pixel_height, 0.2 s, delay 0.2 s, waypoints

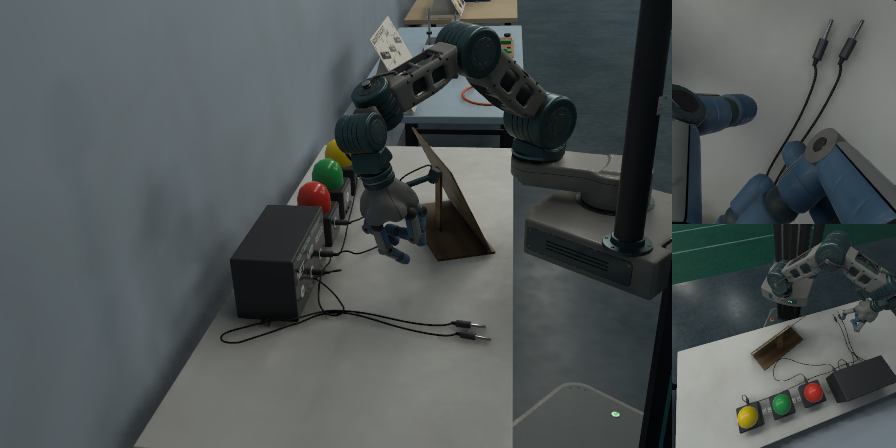R 95 680 1253, 30 95 7, -63 25 -74, 34, tips 0 -41 157, -24 0 99, 0 12 158, -21 0 125. Base. Camera 833, -3 44 90, 100 6 0

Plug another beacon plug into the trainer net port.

R406251153500501500499t500500500i500500500m500500500r501500500 B484498626
